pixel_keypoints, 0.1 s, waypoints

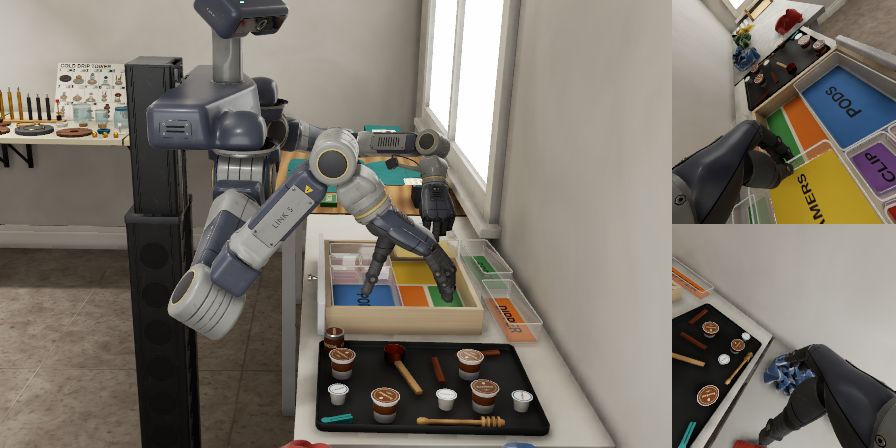R 106 97 1135, -3 94 33, 100 2 3, 96, tips 15 -12 123, 21 106 124, 4 106 125, -13 107 122, -28 104 102. L 220 44 1798, -3 90 43, -6 -43 90, 0, tips 15 -41 124, 24 -53 126, 5 -53 124, -10 -43 56, -22 -42 51. Base. Camera 1531, 2 -94 -33

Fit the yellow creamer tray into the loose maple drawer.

R573481500530593500606594500 L593467503588532503590538503t506459475i495521489m500518489r500501500l501501501 B499500500
